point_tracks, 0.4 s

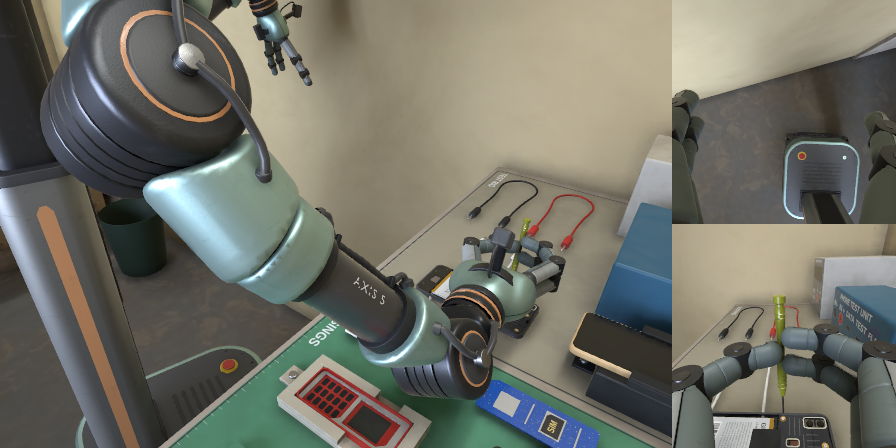R 237 28 568, 61 -40 69, 80 29 -53, 0, tips 0 -10 130, 12 6 131, -12 6 131. L -106 -361 1070, 30 69 65, 55 43 -72, 126, tips 0 75 145, 12 -74 147, -12 -74 147. Base. Camera 398, 0 -86 -51
0: (486.4, 293.0, 0.486)
1: (513.7, 242.4, 0.574)
2: (529.7, 247.3, 0.563)
3: (0.000, -0.010, 0.130)
4: (0.012, 0.006, 0.131)
5: (-0.012, 0.006, 0.131)
10: (270.5, 22.6, 0.992)
11: (305.8, 78.2, 1.018)
12: (276.7, 66.5, 1.122)
13: (0.000, 0.075, 0.145)
14: (0.012, -0.074, 0.147)
15: (-0.012, -0.074, 0.147)
base: (0.000, 0.000, 0.000)

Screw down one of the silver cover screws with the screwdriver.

0: (485.1, 294.9, 0.488)
1: (512.7, 244.2, 0.576)
2: (528.7, 249.2, 0.565)
3: (0.000, 0.007, 0.119)
4: (0.012, -0.011, 0.119)
5: (-0.012, -0.012, 0.115)
10: (270.4, 22.6, 0.991)
11: (305.6, 78.2, 1.017)
12: (276.5, 66.5, 1.122)
